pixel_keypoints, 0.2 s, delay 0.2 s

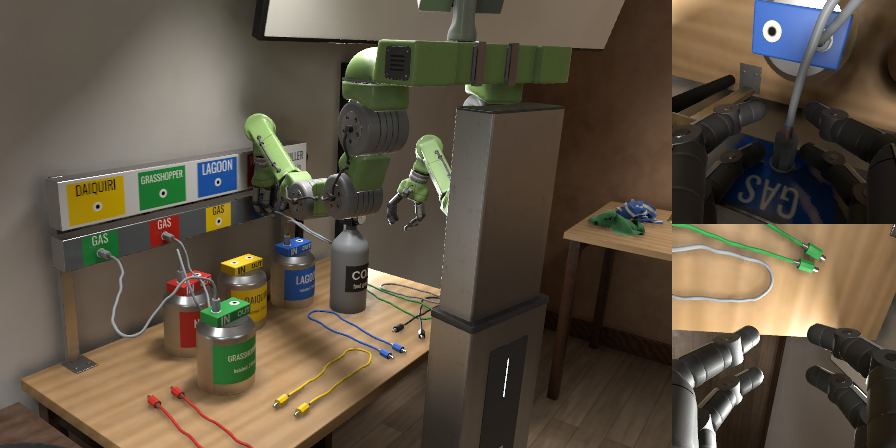R 209 -5 1986, -29 87 41, -86 -42 30, 34, tips 18 -25 146, 18 25 146, -18 25 147, -18 -25 147. L -187 -43 1836, 8 86 51, -49 48 -73, 26, tips 19 21 147, 18 -21 147, -18 -22 147, -18 21 147. Base. Camera 767, 4 -96 -28

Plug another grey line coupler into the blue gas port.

R577447502573503501556491503t500500500i500500500m500500500r500500500 L430417497430479495441466499t500504500i500496500m500493500r500505500 B500500500
